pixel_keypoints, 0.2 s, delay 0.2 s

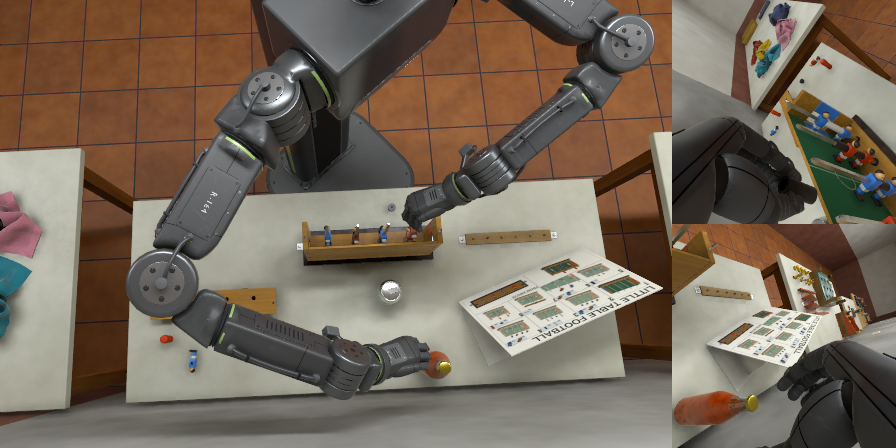R 119 253 925, 16 49 86, 88 -46 10, 50, tips 13 8 104, 18 71 105, 4 71 105, -11 71 102, -23 73 91. L 169 -16 1042, -5 46 89, 99 -11 11, 4, tips 12 -31 104, 19 -50 107, 4 -45 104, -11 -41 102, -24 -43 92. Base. Camera 1946, 0 -21 -98

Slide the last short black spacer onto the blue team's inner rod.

R559673500545716500580687500t500500500m500500500l500499500 L564451513558495511550495512t504487496i497514494m500500500r500500500l500499500 B500500500
